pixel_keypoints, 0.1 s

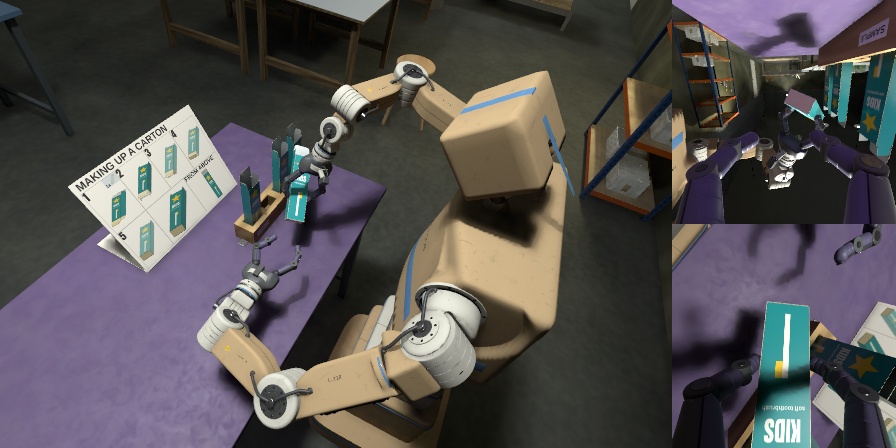R -107 -79 1078, -47 68 57, -86 -19 -48, 47, tips 0 -31 146, 0 32 146. L -136 53 990, 44 -66 60, -89 -40 21, 54, tips 0 36 146, 0 -35 147. Base. Camera 961, 10 -63 -77

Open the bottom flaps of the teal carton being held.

R483411510474469488458460504t500509498i500486496 L425574508437515508463534507t500500500i500500500
